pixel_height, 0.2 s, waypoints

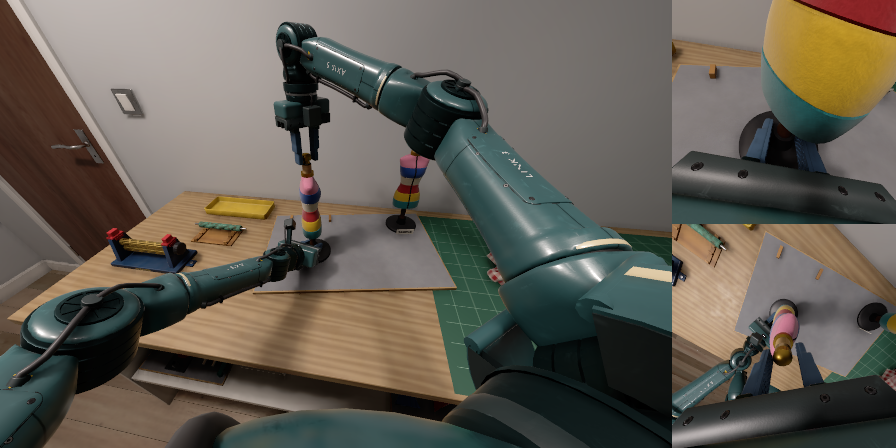R -70 200 521, 0 100 0, 77 0 64, 33. L -72 486 521, 33 47 82, 93 0 -37, 31. Base. Head -28 38. Camera 525, 0 61 79, 100 0 0

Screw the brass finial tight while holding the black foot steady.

R306156325500500500486 L312244039500500500489 B500500500
